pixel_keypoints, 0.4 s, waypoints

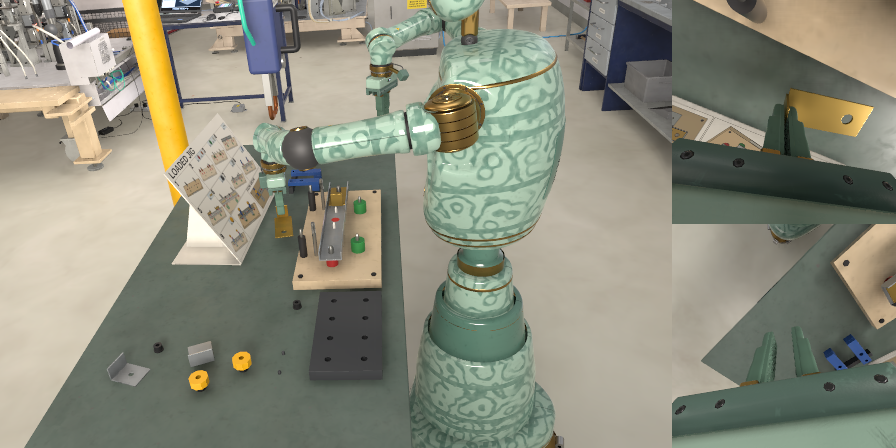R 144 -336 1769, 8 86 51, -55 46 -70, 20. L -153 -41 1616, 9 86 50, 12 49 -86, 3. Base. Camera 1693, -8 -86 -50

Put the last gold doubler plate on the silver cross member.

R544276500549331500543338500 L459379425466445430465442426 B500500500
